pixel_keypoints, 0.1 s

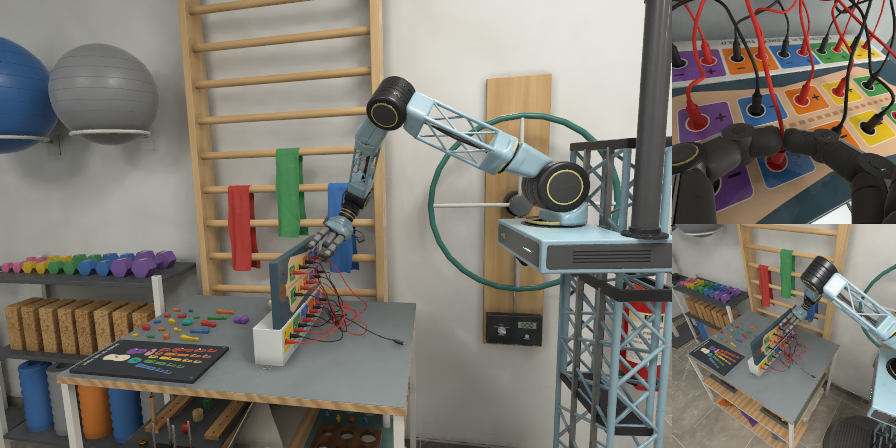R -53 130 1523, -49 85 -20, -9 -28 -96, 0, tips 0 -13 157, 30 119 162, 0 8 159, -30 121 160. Camera 1394, -4 -99 -15

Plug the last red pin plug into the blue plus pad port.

R500510501t500519488i500493506m500472478r500492506
